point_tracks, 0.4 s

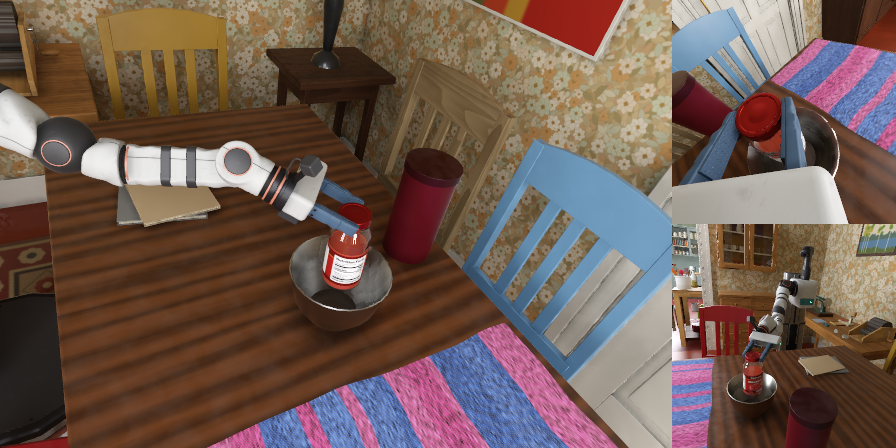R 24 4 734, 86 47 19, -17 62 -77, 59. Camera 719, 15 -76 -63
0: (285.9, 190.3, 0.712)
1: (352.6, 211.0, 0.765)
2: (345.7, 240.5, 0.704)

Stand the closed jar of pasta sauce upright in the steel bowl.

0: (283.3, 206.4, 0.733)
1: (348.2, 226.8, 0.782)
2: (342.0, 253.0, 0.729)
